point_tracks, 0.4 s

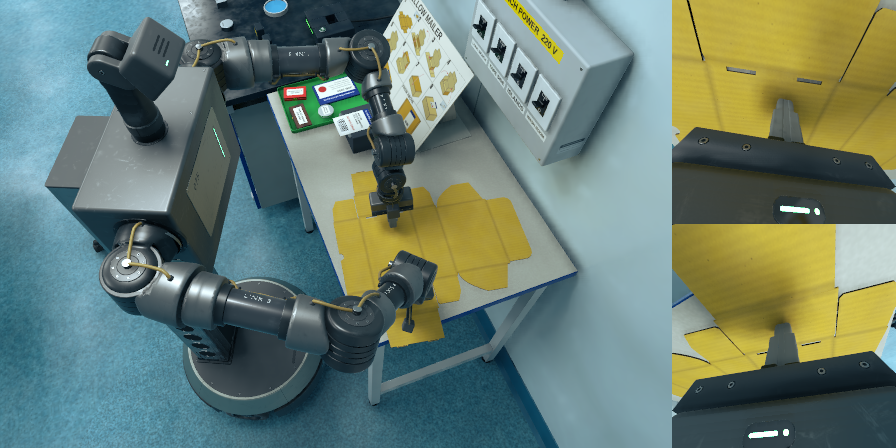R 177 191 1304, 4 30 95, -99 14 -1, 0. L 159 -4 1423, 13 58 80, 99 -16 -5, 0. Base. Camera 2121, -5 -51 -86
0: (408.5, 289.3, 1.190)
1: (407.7, 296.8, 1.304)
2: (400.0, 297.9, 1.304)
10: (389.6, 194.5, 1.327)
11: (395.2, 220.9, 1.423)
12: (388.1, 222.1, 1.424)
base: (0.000, 0.000, 0.000)

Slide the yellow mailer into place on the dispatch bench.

0: (396.7, 308.4, 1.176)
1: (397.5, 314.7, 1.290)
2: (389.6, 314.8, 1.291)
10: (392.1, 209.0, 1.309)
11: (397.3, 235.7, 1.403)
12: (390.0, 236.1, 1.405)
